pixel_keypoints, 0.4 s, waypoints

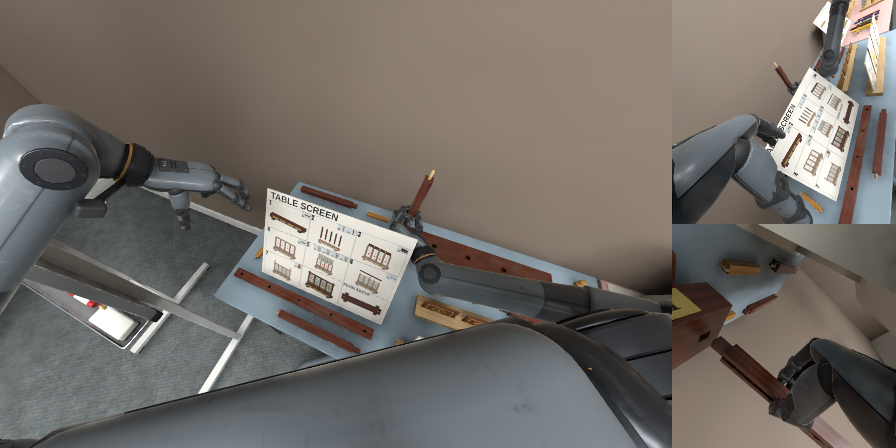R 222 -34 680, 38 -79 48, -92 -29 25, 15, tips 17 23 124, 24 55 125, 6 54 125, -14 43 56. L -242 -21 455, 0 58 82, -87 40 -28, 96, tips 17 13 122, 29 -106 123, 6 -107 125, -13 -40 67. Base. Head -12 55. Camera 721, 0 -57 -82

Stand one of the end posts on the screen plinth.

R563533501575485505569483500t503536487i499482492m500480487r500500500 L348414500t500500500r500500500 B500500500
